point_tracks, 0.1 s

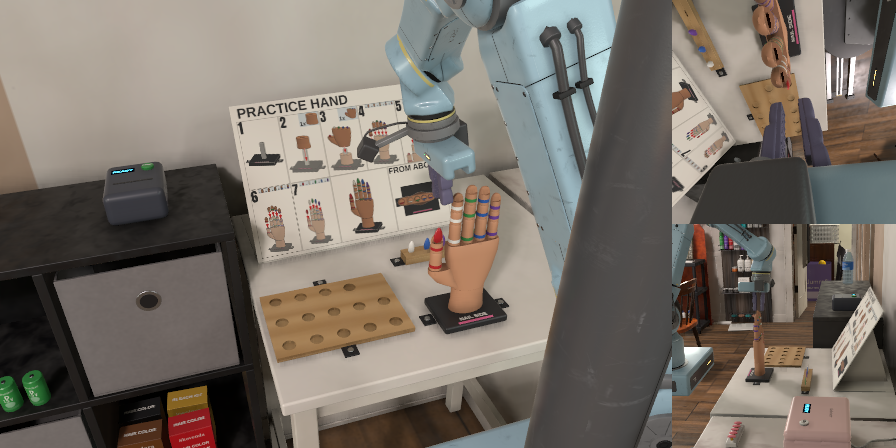R 148 -49 793, 20 84 51, 27 45 -85, 14. Base. Camera 608, -3 -86 -51
0: (429.8, 109.5, 0.732)
1: (434.1, 184.2, 0.808)
2: (444.3, 193.8, 0.779)
base: (0.000, 0.000, 0.000)

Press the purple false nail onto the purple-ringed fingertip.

0: (433.6, 84.9, 0.733)
1: (436.6, 162.0, 0.809)
2: (446.9, 170.8, 0.780)
